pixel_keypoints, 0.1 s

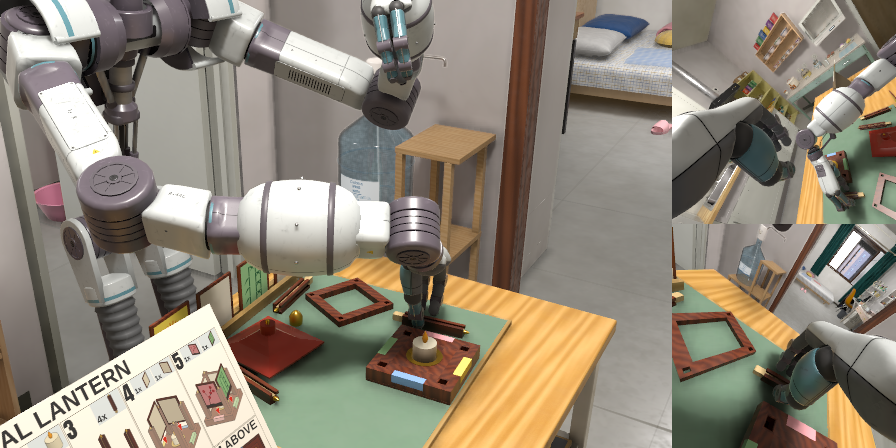R 152 151 1338, 3 88 47, 43 -44 79, 26, tips 22 35 153, 33 81 155, 9 81 155. L 106 -254 1274, 19 98 5, 13 -7 99, 29, tips 21 -34 153, 33 -82 155, 9 -83 154. Base. Camera 734, -1 -91 -41

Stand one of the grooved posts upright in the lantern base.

R587547503580647502590624505t500500500i500500500m500500500 L549164500563274502561267498t500500500i500500500m500500500 B500500500
